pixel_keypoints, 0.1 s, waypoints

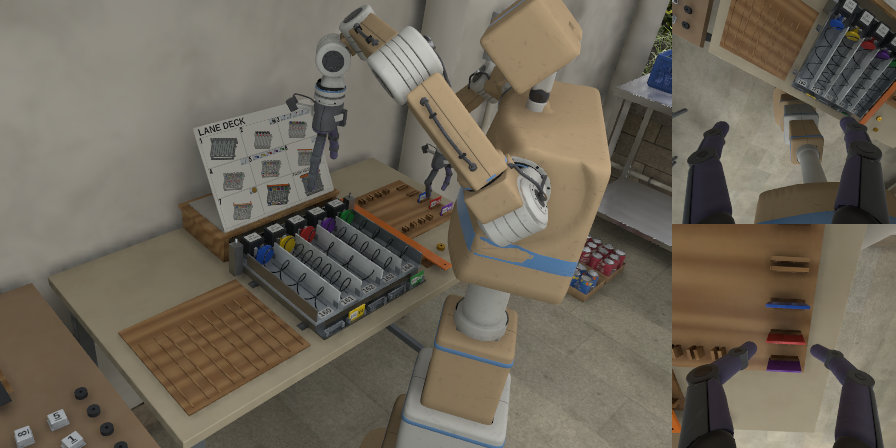R 341 -115 2120, -10 83 54, 72 -32 62, 63, tips 0 -40 146, 0 39 147. L -26 -114 1278, -9 83 55, 29 -50 81, 126, tips 0 75 146, 0 -74 147. Base. Camera 1105, 9 -83 -55

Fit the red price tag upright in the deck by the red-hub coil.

R605404503591456503606445503t500499500i500501500 L491334499497393500475439500 B501500500
